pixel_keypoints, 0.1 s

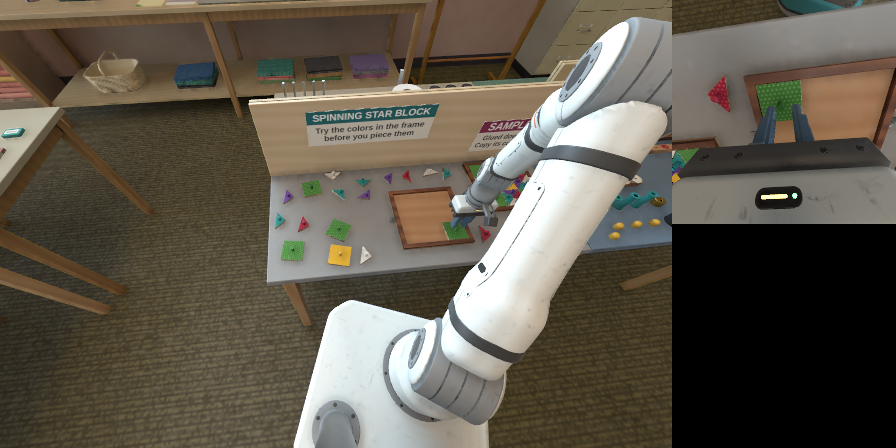R 390 -1 807, 0 54 84, -100 6 -4, 22. Base. Camera 737, 0 -54 -84

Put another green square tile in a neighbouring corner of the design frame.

R627455476617491478604492479 B500500500
